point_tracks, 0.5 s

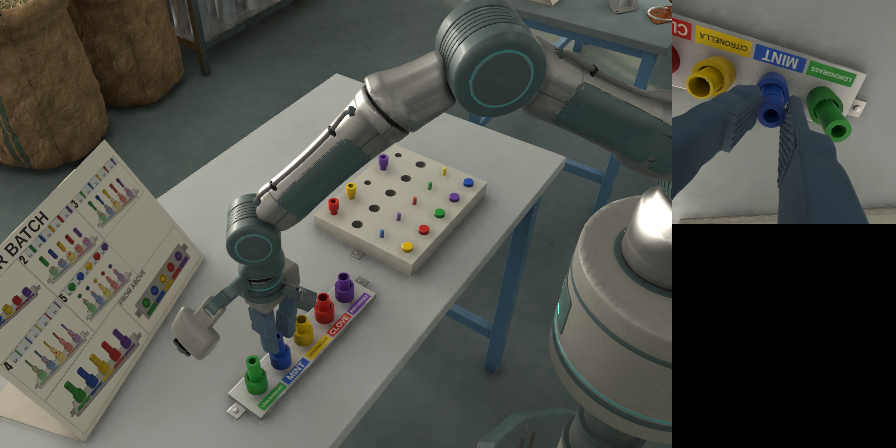R -104 192 1041, 3 74 67, -62 54 -57, 20. Base. Camera 929, -4 -73 -68
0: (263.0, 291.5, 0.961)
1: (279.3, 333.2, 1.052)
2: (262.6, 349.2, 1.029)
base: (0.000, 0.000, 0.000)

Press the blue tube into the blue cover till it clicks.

0: (263.4, 292.9, 0.963)
1: (277.5, 336.6, 1.052)
2: (265.3, 348.3, 1.035)
